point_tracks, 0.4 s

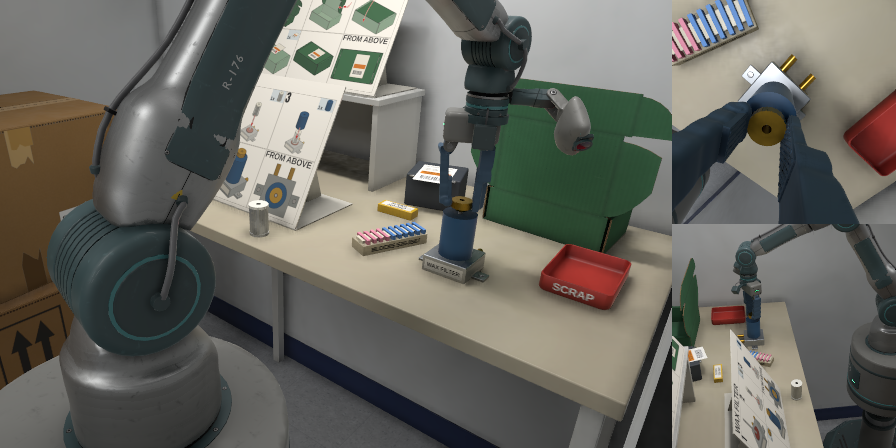R 224 -36 850, -3 92 40, 98 11 -17, 32. Camera 432, 3 -91 -41
0: (482.1, 128.6, 0.802)
1: (455.1, 199.3, 0.854)
2: (487.8, 202.6, 0.845)

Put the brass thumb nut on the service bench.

0: (476.5, 126.4, 0.816)
1: (458.2, 201.0, 0.848)
2: (473.5, 194.4, 0.880)
